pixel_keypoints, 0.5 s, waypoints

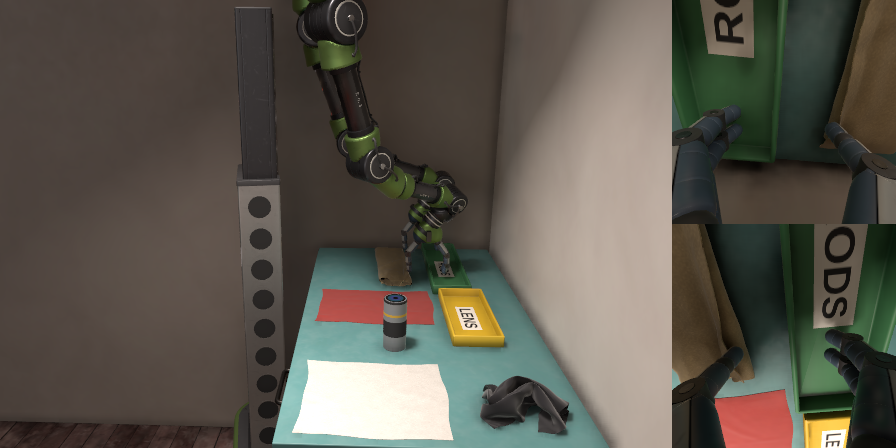R 288 138 1811, 2 96 29, 100 0 -6, 90, tips 0 -55 146, 12 53 147, -12 53 147. L 300 75 2019, 3 96 29, -100 1 7, 93, tips 0 56 146, 12 -55 147, -12 -54 148. Base. Camera 1491, -1 -96 -28

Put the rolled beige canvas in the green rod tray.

R582503501560557502607554500t500480500i500521500m500521500 L577475499557526499598523497t500519499i500481499m500480499 B500500500
